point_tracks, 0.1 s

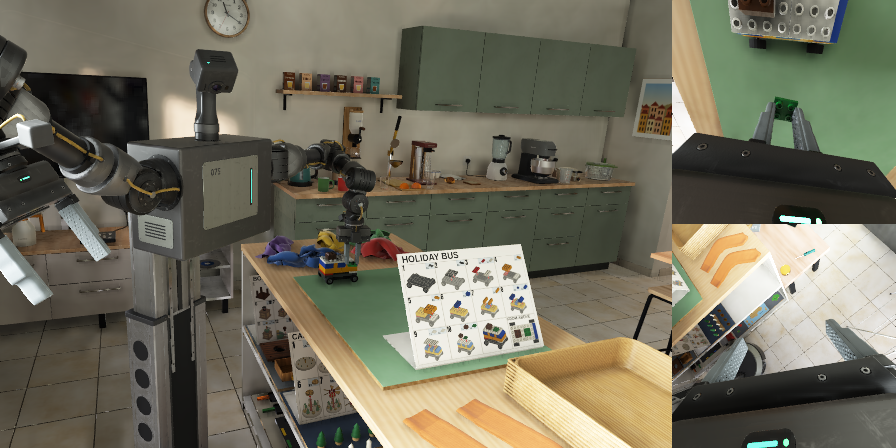R -303 50 580, 52 83 23, -8 31 -95, 110. L 55 126 1771, -4 97 26, 98 -1 22, 24. Base. Camera 702, 5 -97 -26
0: (-0.3, 178.0, 0.553)
1: (99.3, 246.8, 0.642)
2: (32.8, 292.0, 0.518)
10: (352.7, 226.0, 1.740)
11: (357.0, 259.1, 1.776)
12: (344.6, 259.4, 1.766)
base: (0.000, 0.000, 0.000)

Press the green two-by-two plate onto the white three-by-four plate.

0: (-0.3, 178.2, 0.553)
1: (99.3, 247.1, 0.641)
2: (32.6, 292.2, 0.518)
10: (348.3, 221.7, 1.793)
11: (349.2, 253.9, 1.826)
12: (343.9, 254.2, 1.821)
